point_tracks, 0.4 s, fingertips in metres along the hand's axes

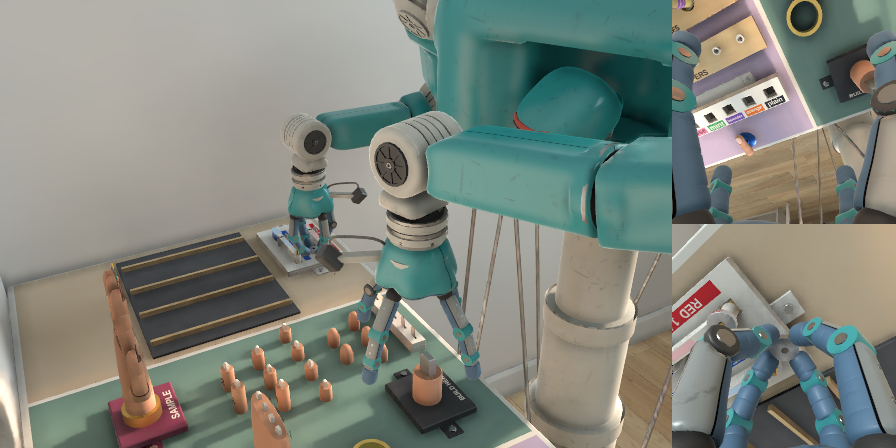R -40 41 1242, 5 88 47, -82 31 -49, 16, tips 0 -14 123, 15 0 123, 0 15 123, -15 0 123. L 85 123 728, 4 88 47, -72 -30 62, 126, tips 0 73 123, 73 0 123, 0 -73 123, -73 0 123. Base. Camera 666, -4 -88 -47
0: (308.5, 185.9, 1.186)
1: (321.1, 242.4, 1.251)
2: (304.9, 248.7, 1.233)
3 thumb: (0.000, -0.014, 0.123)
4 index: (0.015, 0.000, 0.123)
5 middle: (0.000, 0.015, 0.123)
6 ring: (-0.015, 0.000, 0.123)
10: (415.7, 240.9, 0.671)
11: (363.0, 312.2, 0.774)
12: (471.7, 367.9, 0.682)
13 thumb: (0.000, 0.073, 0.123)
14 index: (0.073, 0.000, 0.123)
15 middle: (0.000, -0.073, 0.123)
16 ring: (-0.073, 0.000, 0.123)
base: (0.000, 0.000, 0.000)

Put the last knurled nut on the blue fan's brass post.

0: (291.1, 180.4, 1.196)
1: (300.5, 237.8, 1.258)
2: (291.8, 241.9, 1.246)
3 thumb: (0.000, -0.009, 0.121)
4 index: (0.009, 0.000, 0.121)
5 middle: (0.000, 0.010, 0.121)
6 ring: (-0.010, 0.000, 0.121)
10: (415.9, 241.0, 0.671)
11: (363.2, 312.3, 0.774)
12: (472.0, 368.0, 0.682)
